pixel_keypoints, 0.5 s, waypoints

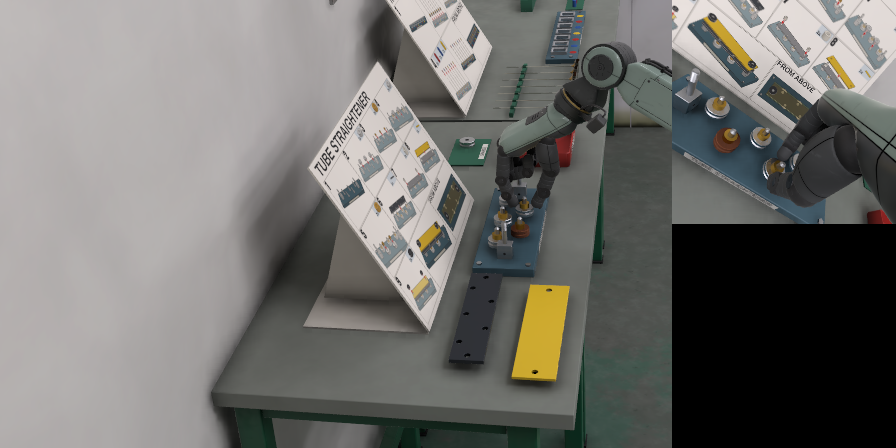R 315 -44 1863, 6 88 47, -97 -7 25, 9, tips 19 37 149, 21 76 150, 8 54 77, -13 51 69. Base. Camera 1749, -11 -88 -46

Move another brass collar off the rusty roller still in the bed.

R688343494696443494676442495t501498500i499501499m500498511r500497511 B500500500
